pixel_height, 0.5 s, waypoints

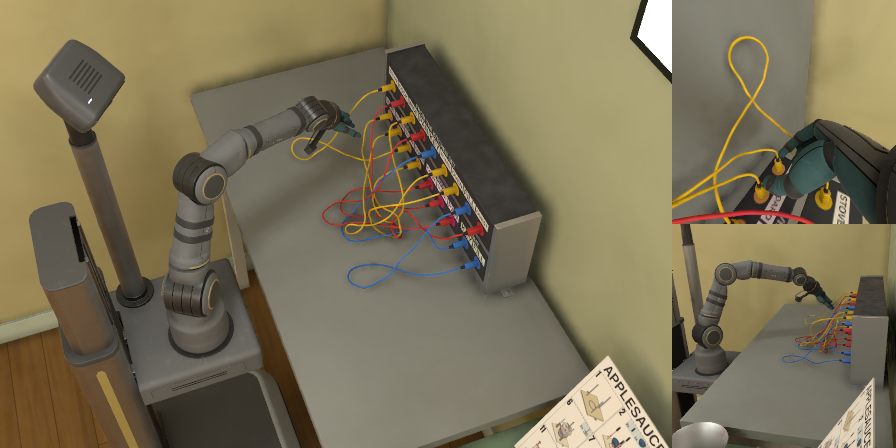R 14 1476 1524, 72 69 9, -29 17 94, 18, tips 13 18 105, 13 61 105, 5 36 62. Base. Camera 1580, -2 77 64, 100 2 0

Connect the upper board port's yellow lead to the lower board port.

R311106211500500501499t500500500i500500500m500500500 B500500500
